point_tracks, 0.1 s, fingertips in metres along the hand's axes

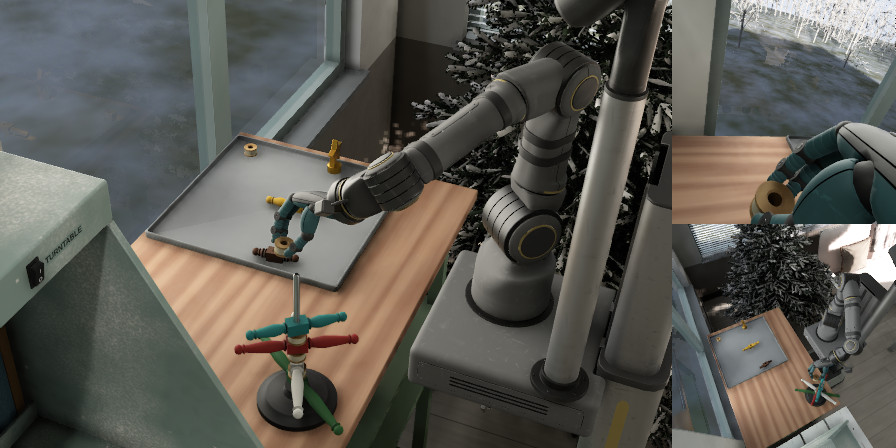R -74 29 1393, -48 79 37, -48 -59 65, 20, tips 13 23 104, 19 56 105, 3 56 105. Base. Camera 1149, 2 -80 -60
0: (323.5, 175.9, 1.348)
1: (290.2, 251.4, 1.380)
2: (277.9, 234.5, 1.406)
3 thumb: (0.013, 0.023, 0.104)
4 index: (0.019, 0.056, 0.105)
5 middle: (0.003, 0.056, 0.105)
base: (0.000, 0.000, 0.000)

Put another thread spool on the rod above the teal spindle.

0: (335.7, 191.9, 1.317)
1: (300.1, 266.1, 1.353)
2: (291.7, 255.0, 1.370)
3 thumb: (0.015, 0.044, 0.097)
4 index: (0.017, 0.041, 0.100)
5 middle: (0.004, 0.049, 0.103)
